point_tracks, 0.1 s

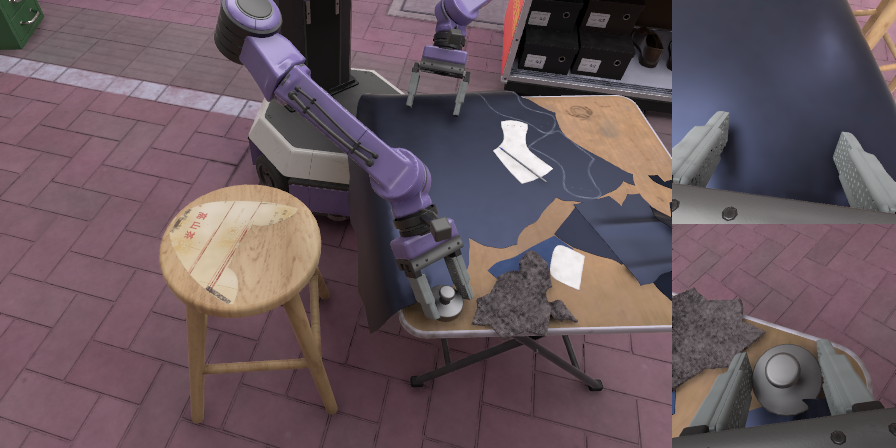R 176 121 795, 38 92 14, -85 40 -33, 58. L 216 -262 1121, -22 97 13, -95 -24 21, 94. Camera 712, 0 -64 -77
0: (420.1, 230.3, 0.778)
1: (465.8, 288.9, 0.808)
2: (427.3, 311.1, 0.782)
10: (445.5, 50.7, 1.106)
11: (407.1, 100.2, 1.133)
12: (457.7, 110.2, 1.110)

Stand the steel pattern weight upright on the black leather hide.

0: (420.2, 240.3, 0.765)
1: (464.2, 301.1, 0.793)
2: (430.1, 321.0, 0.770)
10: (444.8, 55.1, 1.113)
11: (406.9, 104.5, 1.142)
12: (457.1, 114.4, 1.119)
